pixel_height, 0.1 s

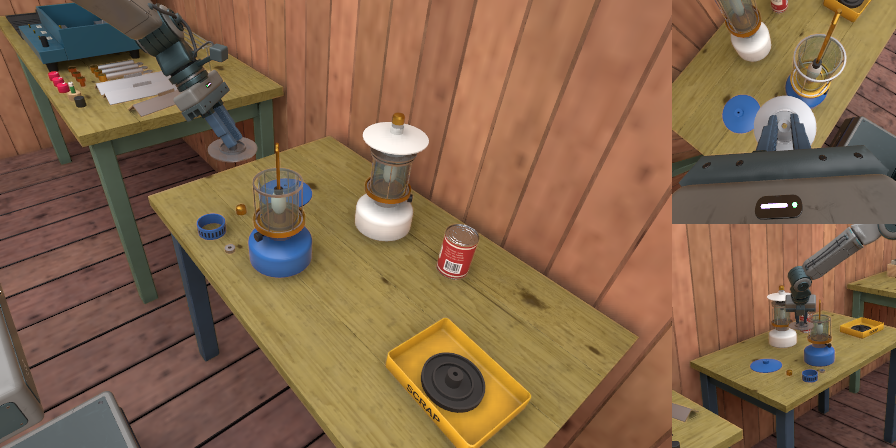R -183 433 789, 52 84 -12, -21 -1 -98, 18. Base. Camera 661, 3 63 78, 100 -5 0

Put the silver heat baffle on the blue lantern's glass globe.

R241123271500507500494 B500500500
